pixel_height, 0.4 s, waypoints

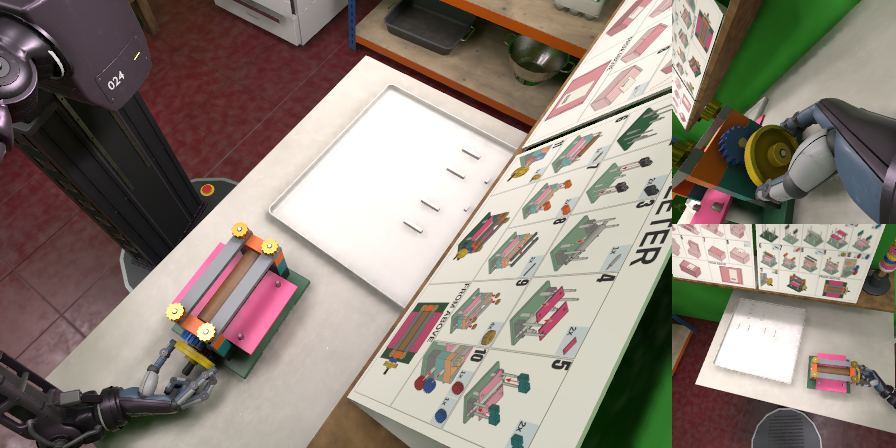R -267 751 165, 53 2 85, 83 17 -53, 67, tips 11 1 104, 19 80 107, 4 79 105, -8 36 47, -18 35 42. Base. Camera 802, -4 88 48, 100 4 0

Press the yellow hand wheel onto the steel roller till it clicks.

R188360051500500500514t501489499i500507498m501509500r500498505l500498504 B500500500
